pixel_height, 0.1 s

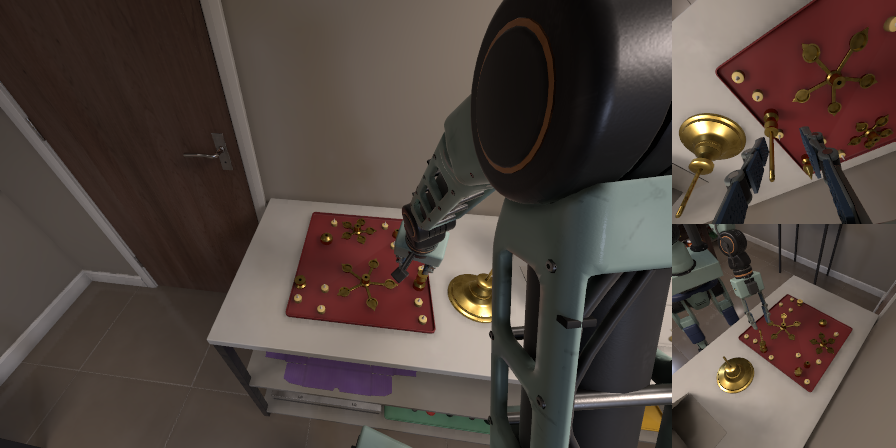R 198 577 443, 17 92 36, -92 2 39, 48. Camera 727, 0 70 71, 100 0 0

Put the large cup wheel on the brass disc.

R393263131498515502496
